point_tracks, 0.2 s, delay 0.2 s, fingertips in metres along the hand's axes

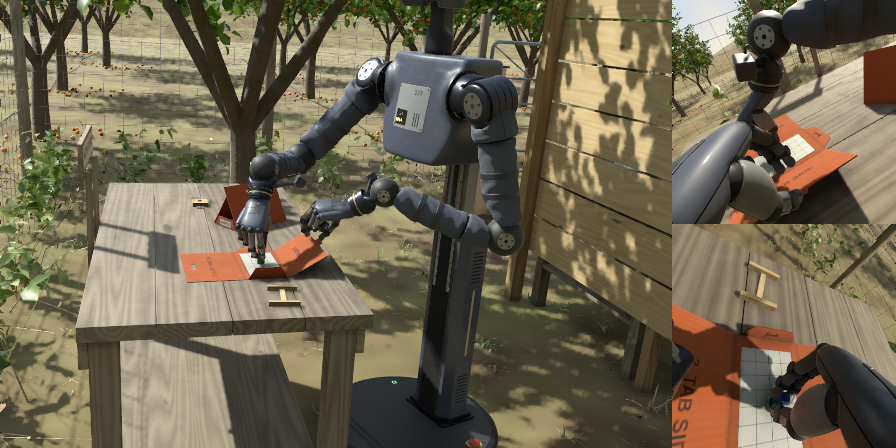R -192 75 1744, 1 93 38, -23 37 -90, 3, tips 14 36 124, 23 54 125, 6 54 123, -10 43 56, -22 42 51. L -56 22 1775, -42 74 52, 91 36 23, 24, tips 15 -24 125, 24 -63 125, 6 -63 125, -10 -40 66, -21 -39 60. Base. Camera 616, 7 -96 -29
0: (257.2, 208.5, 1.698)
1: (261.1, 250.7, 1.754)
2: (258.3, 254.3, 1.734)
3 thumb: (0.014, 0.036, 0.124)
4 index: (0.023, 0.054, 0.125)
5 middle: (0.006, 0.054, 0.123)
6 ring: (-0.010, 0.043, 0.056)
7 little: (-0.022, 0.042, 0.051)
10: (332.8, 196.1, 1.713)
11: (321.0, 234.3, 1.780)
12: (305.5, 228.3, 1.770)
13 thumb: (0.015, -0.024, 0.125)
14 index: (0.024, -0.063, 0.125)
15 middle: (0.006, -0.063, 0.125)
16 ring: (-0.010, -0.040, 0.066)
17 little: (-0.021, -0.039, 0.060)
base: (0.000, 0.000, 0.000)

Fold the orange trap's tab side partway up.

0: (256.8, 211.5, 1.702)
1: (261.2, 253.5, 1.757)
2: (258.6, 256.8, 1.739)
3 thumb: (0.019, 0.050, 0.119)
4 index: (0.021, 0.047, 0.122)
5 middle: (0.006, 0.056, 0.126)
6 ring: (-0.010, 0.042, 0.057)
10: (310.5, 180.2, 1.686)
11: (300.8, 219.6, 1.753)
12: (290.2, 216.3, 1.748)
13 thumb: (0.015, -0.039, 0.122)
15 middle: (0.006, -0.064, 0.125)
base: (0.000, 0.000, -0.001)
